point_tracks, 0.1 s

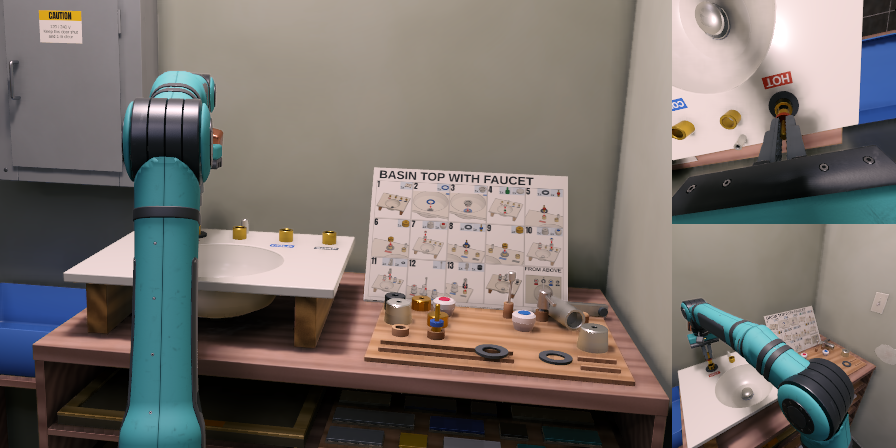R -302 -49 1664, -4 98 21, -99 -6 10, 8. Base. Camera 1328, 3 -98 -21
0: (192.7, 143.4, 1.639)
1: (199.2, 200.3, 1.663)
2: (186.4, 199.5, 1.665)
base: (0.000, 0.000, 0.000)

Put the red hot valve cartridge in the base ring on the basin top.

0: (193.0, 146.1, 1.638)
1: (197.6, 202.8, 1.662)
2: (188.5, 202.2, 1.665)
